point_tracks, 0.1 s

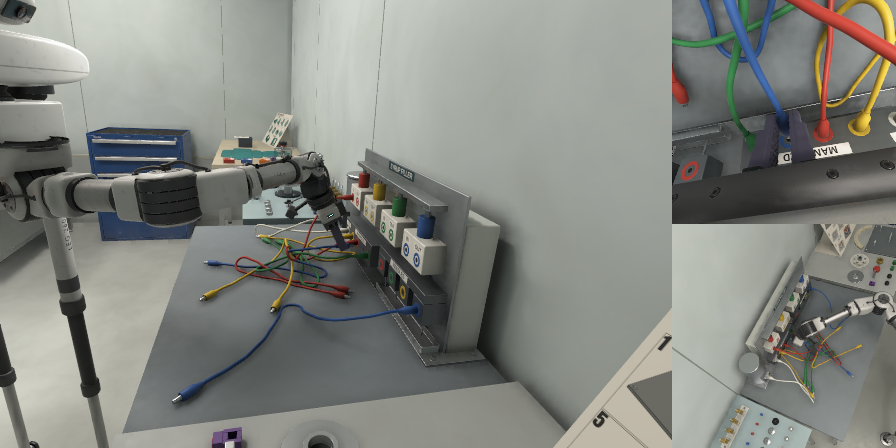R 15 54 1004, 38 85 37, -21 -31 93, 13. Base. Camera 1240, 5 -95 -32
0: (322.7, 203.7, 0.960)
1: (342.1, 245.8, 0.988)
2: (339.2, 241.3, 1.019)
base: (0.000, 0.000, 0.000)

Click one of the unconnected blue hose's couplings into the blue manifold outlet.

0: (323.8, 206.4, 0.963)
1: (342.7, 247.3, 0.998)
2: (340.9, 244.6, 1.016)
